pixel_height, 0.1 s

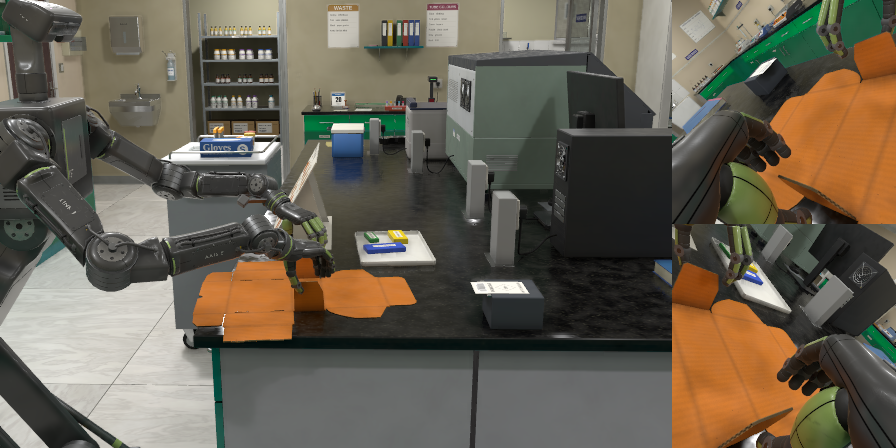R -64 524 1539, 23 93 27, 61 -36 71, 53, tips 15 13 124, 21 81 126, 4 80 125, -12 81 122, -27 82 109. L -83 525 1775, 26 94 -22, -73 34 59, 52, tips 16 -13 125, 21 -80 126, 4 -80 125, -12 -81 122, -27 -83 109. Base. Camera 600, 0 25 97, 100 1 0

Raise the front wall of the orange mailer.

R304270101500511501491t500510500i500495500m500497500r500494500l500495500 L297243093505507504491t499497500i500503500m500503500r500505500l500505500 B500500500
